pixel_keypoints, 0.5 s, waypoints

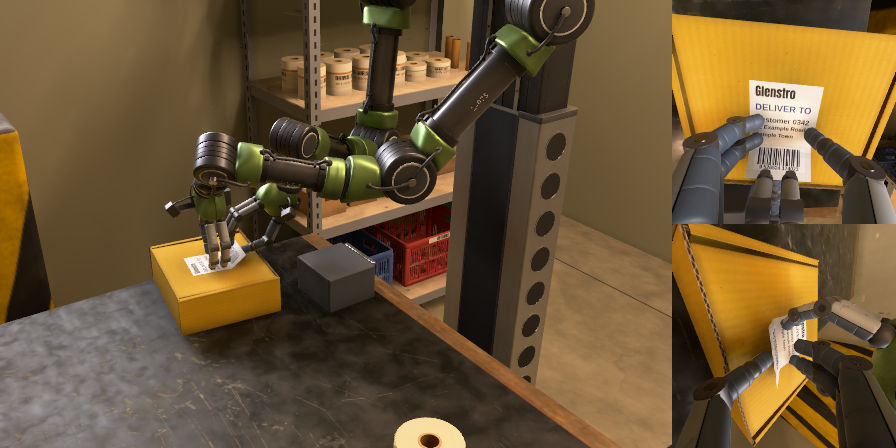R -196 37 1416, -70 72 0, -58 -57 -59, 23, tips 0 -20 145, 12 19 146, -12 19 147. L -242 59 1406, 0 90 44, -43 -40 81, 44, tips 0 31 146, 12 -30 147, -12 -30 147. Base. Camera 1612, 0 -90 -44

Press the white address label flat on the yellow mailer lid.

R444461500410536501394516499t500500500i500500500m500500500 L373463501373534502383557499t500500499i500499500m500500500
